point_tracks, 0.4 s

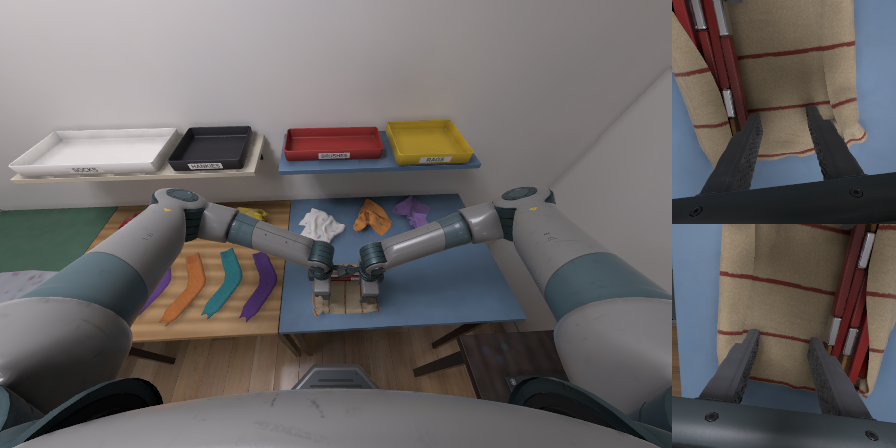R 95 241 807, -3 58 81, -1 -81 58, 54. L -35 235 810, 3 58 82, 0 82 -58, 49. Base. Head 0 52. Camera 806, 0 -62 -79
0: (366.3, 277.2, 0.710)
1: (362.3, 300.5, 0.786)
2: (360.8, 280.3, 0.828)
10: (322.7, 275.5, 0.712)
11: (325.0, 297.9, 0.790)
12: (325.5, 279.1, 0.830)
base: (0.000, 0.000, 0.000)
head: (-0.001, 0.902)

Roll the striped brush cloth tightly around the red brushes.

0: (372.9, 263.4, 0.700)
1: (369.5, 288.9, 0.773)
2: (367.5, 270.3, 0.816)
10: (317.3, 262.1, 0.702)
11: (319.1, 287.3, 0.776)
12: (319.9, 269.7, 0.817)
head: (-0.001, 0.901)
